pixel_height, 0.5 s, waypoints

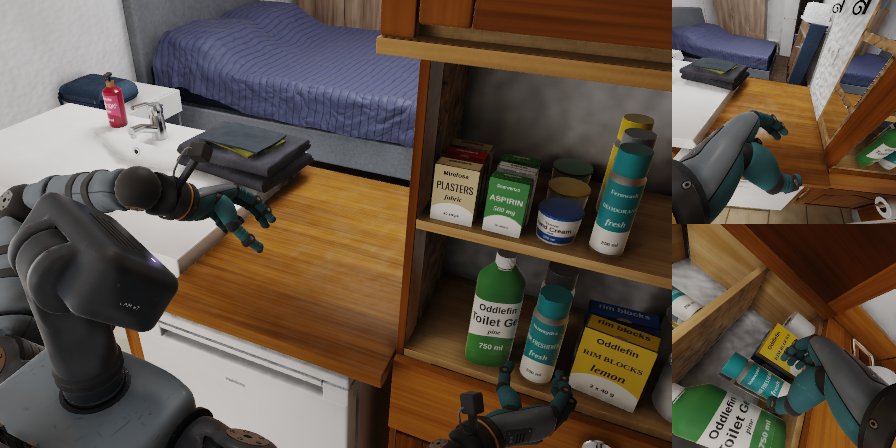R 313 672 625, 33 1 94, 94 1 -33, 60, tips 15 10 125, 21 84 125, 4 84 126, -12 85 122, -27 87 109. L -123 514 791, 69 72 -7, -8 -1 -100, 65, tips 15 -7 124, 24 -87 126, 6 -87 125, -10 -40 66, -21 -39 59. Camera 777, 0 53 85, 100 0 0

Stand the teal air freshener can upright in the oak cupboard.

R533374104500499500501t501499500i500500500m500500500r500501500l500500500 L260231263500500500499t500500500i500500500m500500500r500500500l500500500
